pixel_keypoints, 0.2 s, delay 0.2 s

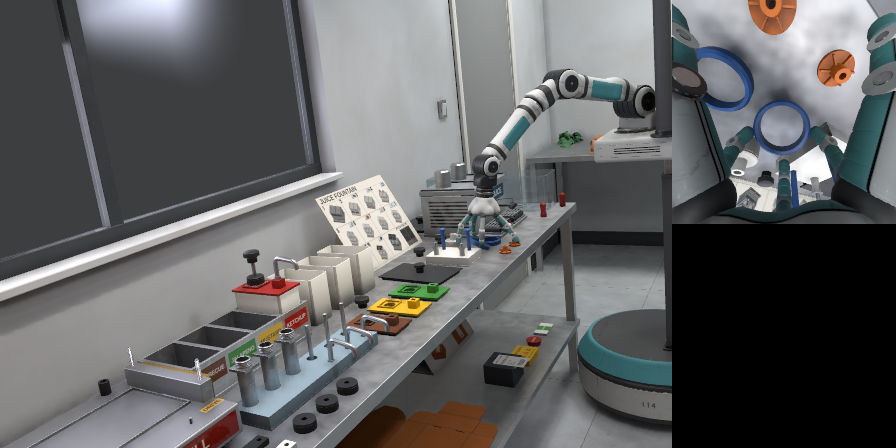R 500 53 2137, 1 98 21, -79 14 -60, 149, tips 0 -122 125, 110 -35 131, 25 37 150, -48 66 147, -47 -15 149. Base. Camera 616, -14 -97 -21

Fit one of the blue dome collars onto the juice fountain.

R638430514651477512622485517t500500500i501500499m493494500r500500500l507503500 B500500500
